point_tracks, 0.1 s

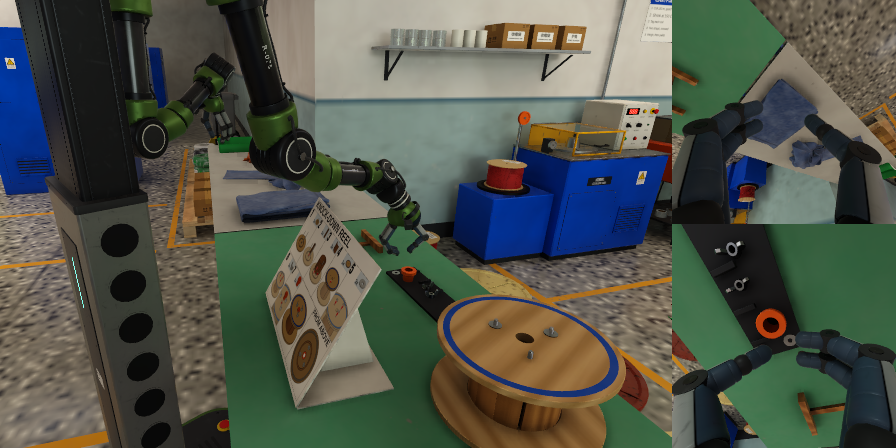R 188 82 1177, 2 93 36, -100 5 -8, 23, tips 0 -21 129, 12 20 131, -12 19 131. L -395 -297 1402, 4 81 58, -80 -32 50, 46, tips 0 32 146, 12 -31 146, -12 -31 146. Base. Camera 1385, 1 -93 -36
0: (403.1, 211.9, 1.134)
1: (409.1, 251.7, 1.178)
2: (394.0, 252.6, 1.175)
3: (0.000, -0.021, 0.129)
4: (0.012, 0.020, 0.131)
5: (-0.012, 0.019, 0.131)
10: (209.6, 99.3, 1.333)
11: (210.8, 132.5, 1.419)
12: (223.7, 136.6, 1.386)
13: (0.000, 0.032, 0.146)
14: (0.012, -0.031, 0.146)
15: (-0.012, -0.031, 0.146)
base: (0.000, 0.000, 0.000)

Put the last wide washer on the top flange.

0: (397.0, 221.9, 1.182)
1: (402.6, 259.4, 1.229)
2: (388.3, 260.6, 1.223)
10: (209.6, 99.3, 1.333)
11: (210.8, 132.5, 1.419)
12: (223.8, 136.7, 1.386)
